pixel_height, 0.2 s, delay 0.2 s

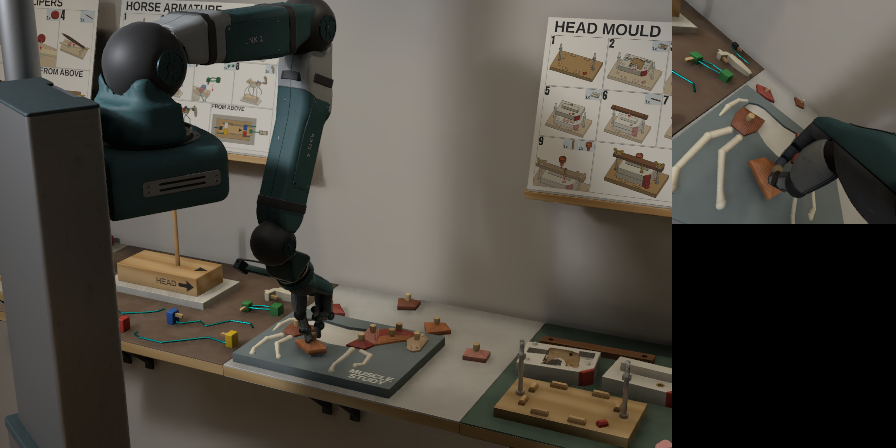R -54 766 1703, 0 100 0, 63 0 78, 2, tips 15 34 124, 16 58 126, 7 44 69. Camera 820, -1 31 95, 100 2 0

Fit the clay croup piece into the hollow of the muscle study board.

R309327065487475490498t500503499i501497499m500500499
